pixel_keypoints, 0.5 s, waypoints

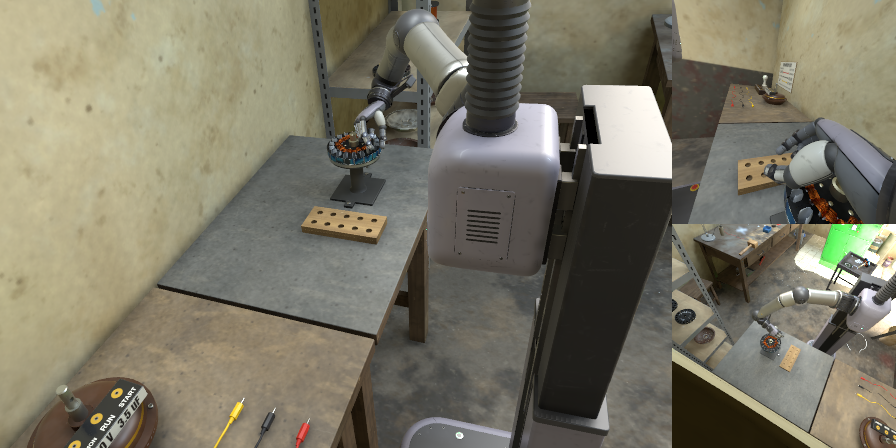R 97 -190 1233, 25 96 -10, -89 18 -43, 9, tips 13 24 105, 13 55 106, 5 37 61, -8 34 55. Base. Camera 1586, -11 -79 -61

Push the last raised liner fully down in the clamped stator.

R533319505546388497539388499t500500500i500499500m500500501r500500500 B500500500
